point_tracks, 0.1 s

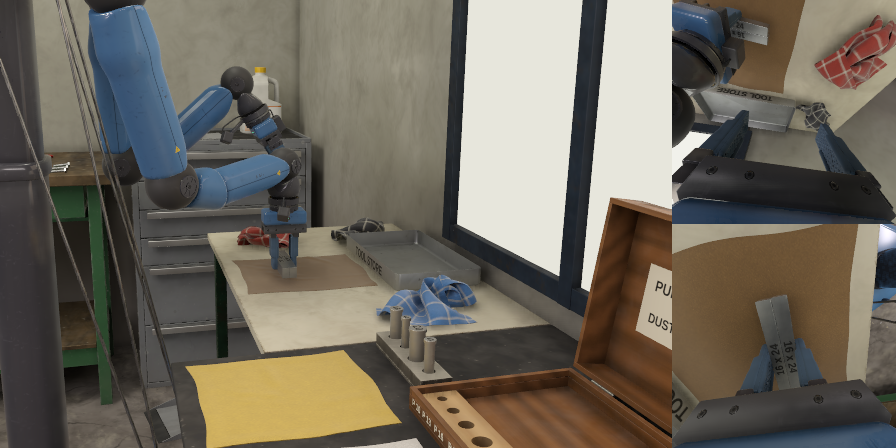R -118 87 1661, -2 97 23, -97 4 -24, 32. L -121 -138 1742, 47 82 33, -28 -22 93, 94. Base. Camera 1289, 1 -97 -23
0: (282.8, 209.7, 1.633)
1: (294.0, 260.8, 1.667)
2: (271.5, 262.1, 1.654)
10: (258.7, 121.4, 1.702)
11: (279.1, 161.6, 1.796)
12: (289.2, 168.8, 1.689)
base: (0.000, 0.000, 0.000)

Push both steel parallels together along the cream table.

0: (284.0, 208.7, 1.633)
1: (288.6, 260.2, 1.663)
2: (279.7, 260.7, 1.658)
10: (258.5, 121.3, 1.702)
11: (278.8, 161.5, 1.795)
12: (289.0, 168.7, 1.689)
